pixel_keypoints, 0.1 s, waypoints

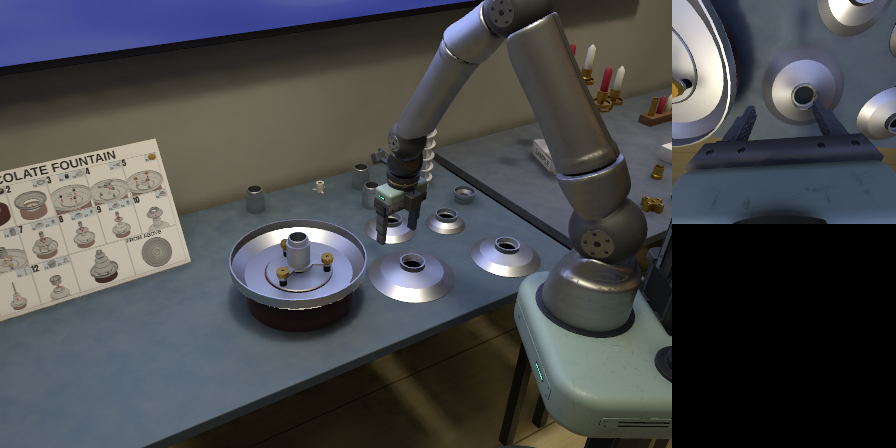R 134 15 1341, -3 83 56, 78 -33 53, 82. Base. Camera 874, 1 -84 -54

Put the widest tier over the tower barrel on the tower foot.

R573450512550530513583506512 B500500500
